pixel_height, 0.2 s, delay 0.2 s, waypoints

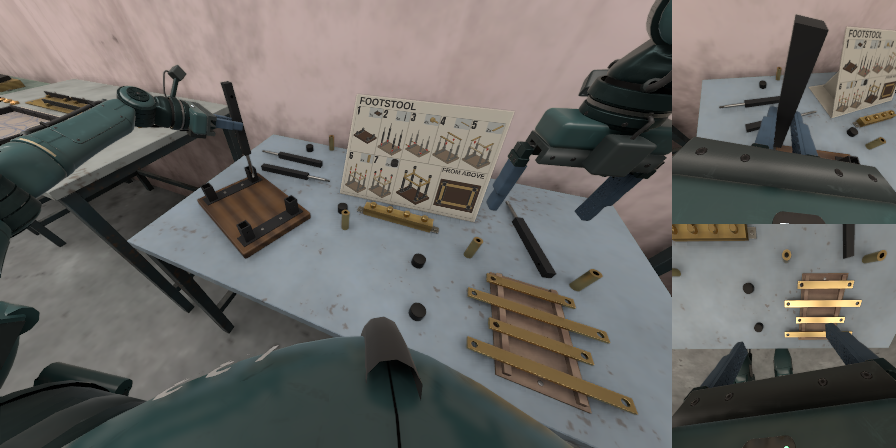R 291 213 244, 0 100 0, 98 0 -17, 110. L -278 259 634, 65 42 63, 68 4 -73, 20. Base. Head 10 46. Camera 483, 0 72 70, 100 0 0

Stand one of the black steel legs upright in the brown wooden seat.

R540204270 L237113261480497496481 B500500500
